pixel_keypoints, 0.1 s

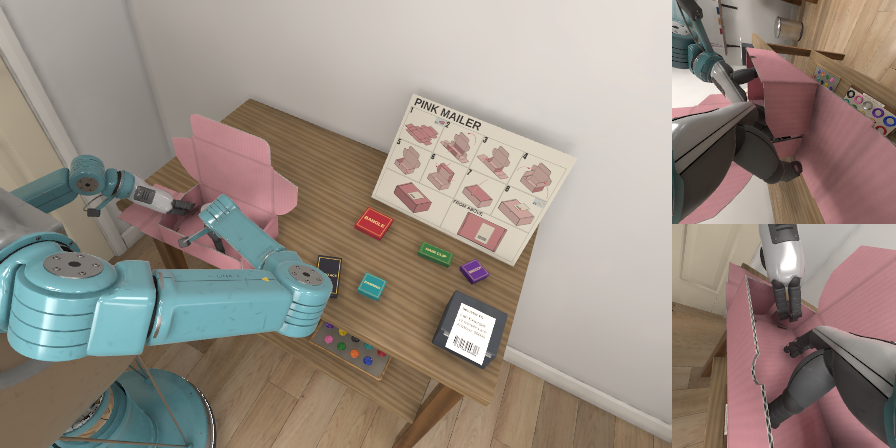R -299 31 1024, -8 62 78, -39 -74 55, 96, tips 15 -10 123, 21 104 125, 4 107 125. L -407 -51 1052, 19 3 98, -92 -34 19, 34, tips 15 -22 124, 21 -71 125, 4 -73 125. Base. Camera 841, 8 -64 -76

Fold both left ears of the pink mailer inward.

R374474507386546506377498503t502503500i500502500m499493502 L312465504335466503349475504t500497500i500505500m500504500 B500500500
